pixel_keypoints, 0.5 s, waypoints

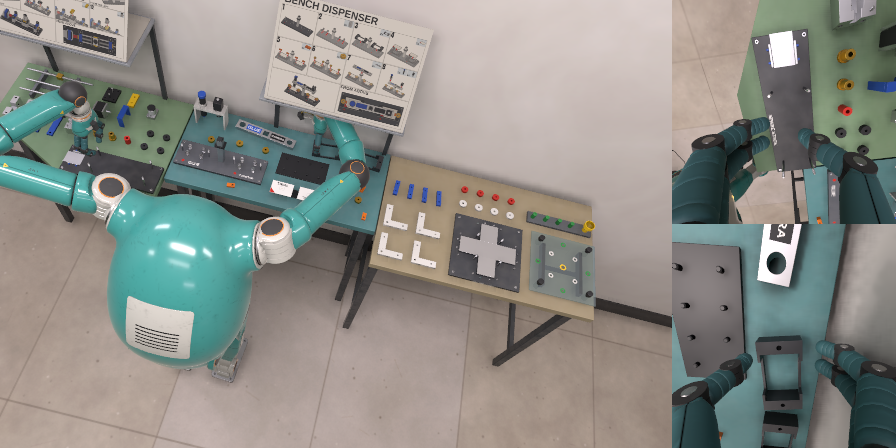R -65 -297 2004, -14 48 87, 10 -86 49, 69, tips 0 -43 145, 12 42 146, -12 42 147. L -757 -248 1758, -13 47 87, 39 -79 48, 30, tips 0 24 146, 12 -23 146, -12 -23 146. Base. Camera 2462, 13 -47 -87

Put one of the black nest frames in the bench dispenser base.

R485351509479398508482366510t500500500i500500500m500500500 L249345500263374499255387501t500500500i500500500m500500500 B500500500
